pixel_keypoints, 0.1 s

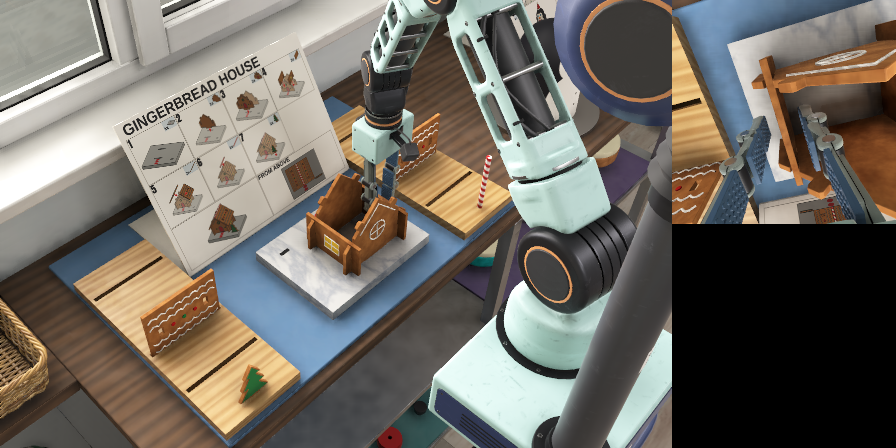R 81 -50 1397, 1 70 71, -70 51 -50, 34. Base. Camera 1052, 0 -70 -71

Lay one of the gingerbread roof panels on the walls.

R546373492553438493534459492 B500500500
